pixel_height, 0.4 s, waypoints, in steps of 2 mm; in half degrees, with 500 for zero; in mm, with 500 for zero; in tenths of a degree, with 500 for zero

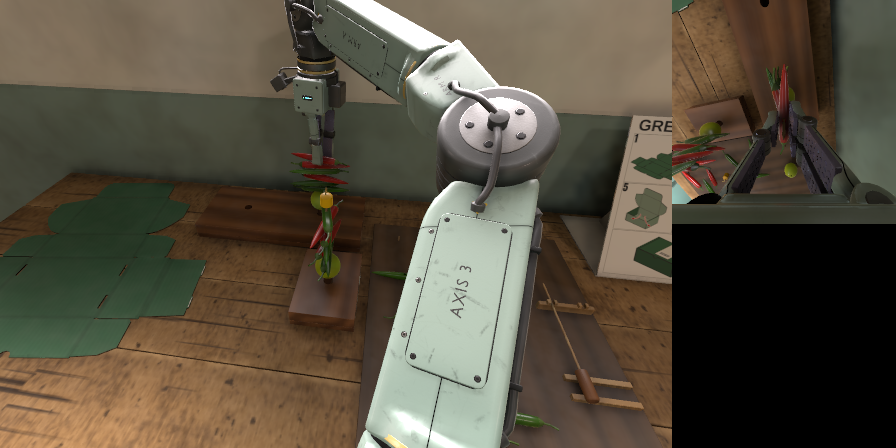R -32 312 579, 0 100 -1, 35 1 94, 12. Base. Camera 1358, 0 65 76, 100 0 0

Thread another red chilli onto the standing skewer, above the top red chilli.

R319153523500500500515
